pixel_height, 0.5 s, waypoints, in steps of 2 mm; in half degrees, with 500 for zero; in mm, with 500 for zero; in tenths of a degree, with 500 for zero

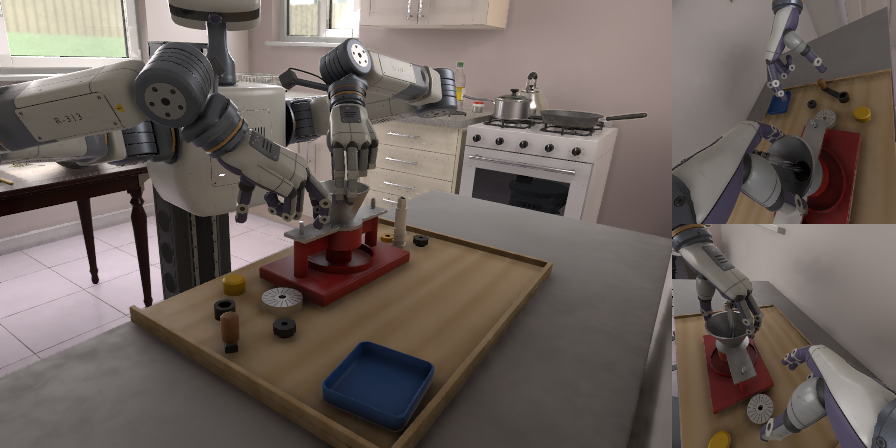R -70 213 621, -1 93 37, 100 0 3, 91, tips 15 -6 124, 24 99 125, 6 100 126, -10 40 66, -21 40 59. L 16 214 780, 0 100 1, -13 -1 99, 89, tips 15 4 124, 24 -101 125, 6 -99 125, -10 -40 65, -21 -39 58. Base. Camera 1210, 1 34 94, 100 -3 0

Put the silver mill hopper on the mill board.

R279214499500500500499t500500500i500500500m500500500r500500500l500500500 L340178505500500500483t501474501i499515502m500512500r500500494l501499497 B500500500
